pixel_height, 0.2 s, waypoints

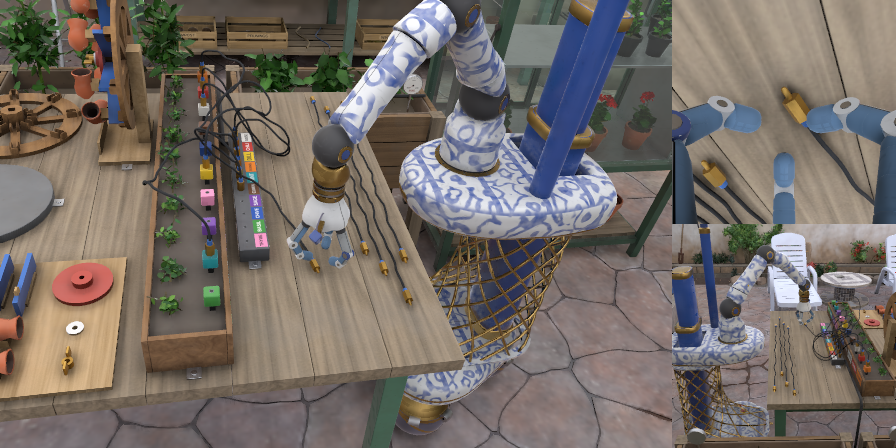R 41 780 854, 0 100 -5, -74 3 67, 40, tips 0 -28 133, 24 14 133, -25 15 133. Base. Camera 805, 6 63 77, 100 -9 0

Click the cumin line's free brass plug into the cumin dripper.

R316251031482514483490t500505500i496497500m504497500
